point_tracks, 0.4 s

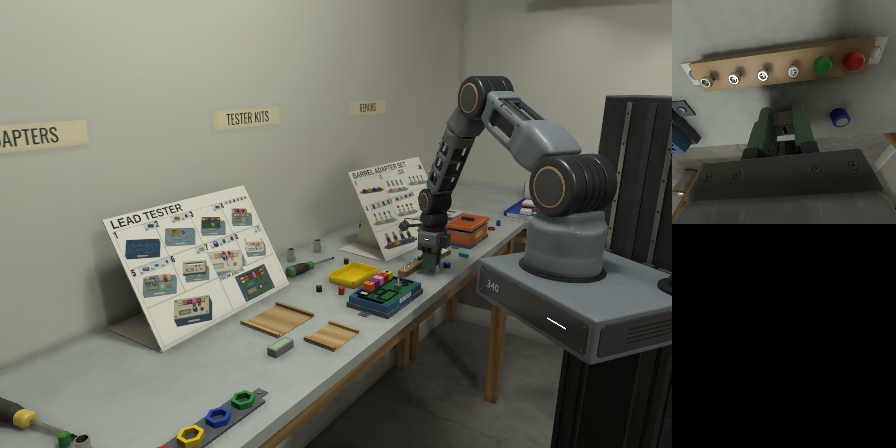R 276 114 1437, 0 96 28, 53 -24 81, 23. Base. Camera 540, -1 -96 -28
0: (432.5, 222.6, 1.404)
1: (427.7, 264.7, 1.420)
2: (433.2, 260.2, 1.455)
base: (0.000, 0.000, 0.000)

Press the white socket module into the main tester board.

0: (423.1, 208.1, 1.356)
1: (420.6, 250.9, 1.379)
2: (421.8, 248.7, 1.397)
